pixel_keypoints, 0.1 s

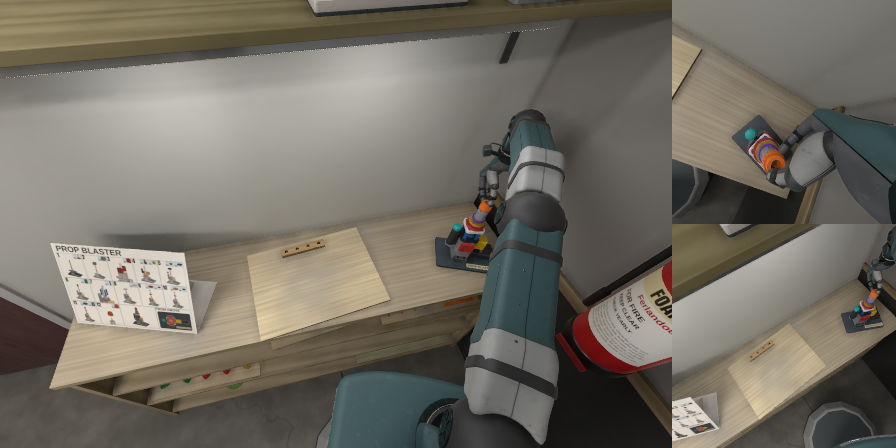R 453 -70 878, -3 97 24, 4 -24 97, 14, tips 14 25 124, 15 66 125, 6 43 69. Base. Head 11 51. Camera 927, 0 -63 -78

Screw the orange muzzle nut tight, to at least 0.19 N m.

R668407494650466509649465492t503507499i501495499m500500500 B500500500
